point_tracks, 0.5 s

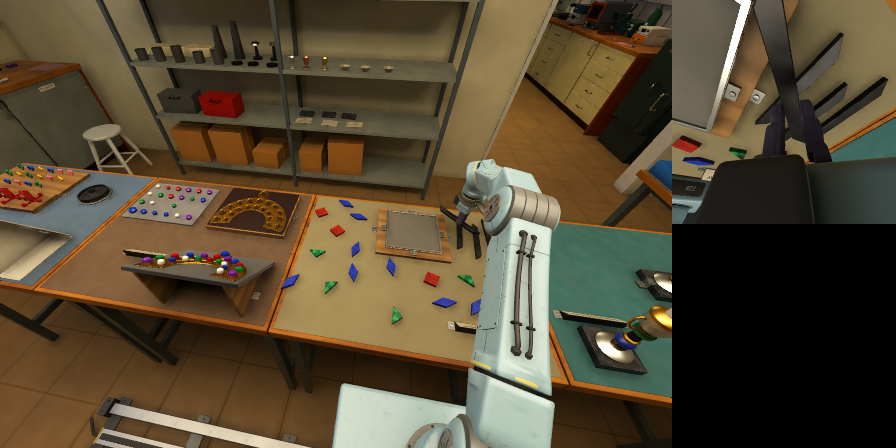R 437 -14 920, 1 69 73, 82 -42 39, 16. Base. Camera 703, 0 -71 -71
0: (471.9, 192.8, 0.832)
1: (456.0, 221.3, 0.912)
2: (462.6, 217.0, 0.927)
base: (0.000, 0.000, 0.000)

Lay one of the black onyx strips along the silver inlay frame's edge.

0: (448.8, 188.0, 0.848)
1: (437.6, 215.7, 0.931)
2: (439.4, 212.4, 0.942)
